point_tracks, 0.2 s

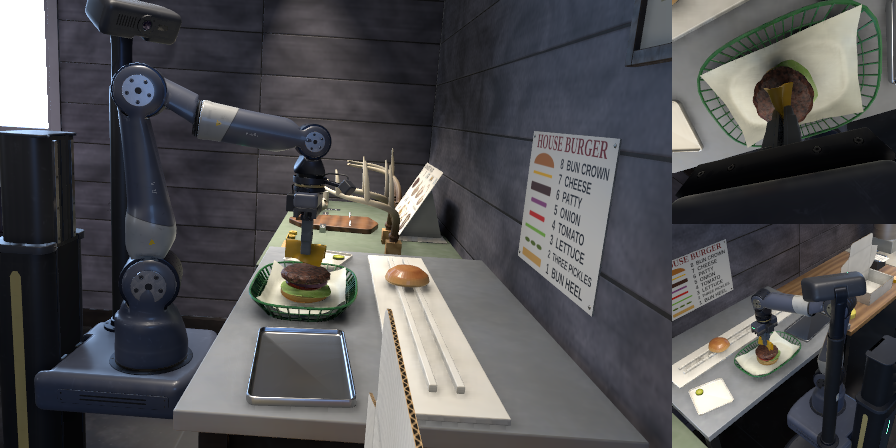R -62 50 1175, -6 98 19, -8 18 -98, 4. Base. Camera 391, 6 -98 -19
0: (308.4, 190.4, 1.152)
1: (306.1, 245.7, 1.186)
2: (304.6, 248.2, 1.163)
base: (0.000, 0.000, 0.000)

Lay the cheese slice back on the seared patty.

0: (308.0, 193.2, 1.153)
1: (305.6, 248.6, 1.185)
2: (304.3, 250.8, 1.165)
